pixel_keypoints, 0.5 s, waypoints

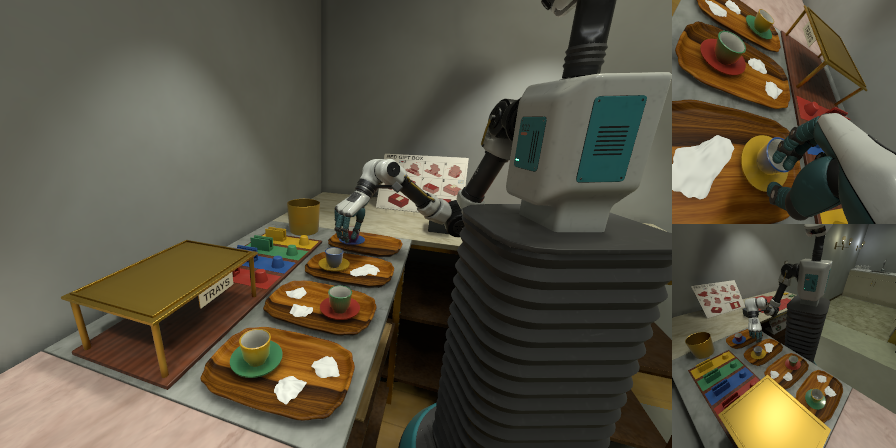R 42 39 962, -10 94 32, -73 15 -67, 20, tips 15 29 124, 24 64 125, 6 65 125, -10 40 66, -21 39 60. Base. Camera 445, 2 -95 -32

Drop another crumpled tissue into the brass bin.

R531477449533531459525539445t500499500i500500500m500500500r500500500l500500500 B500500500
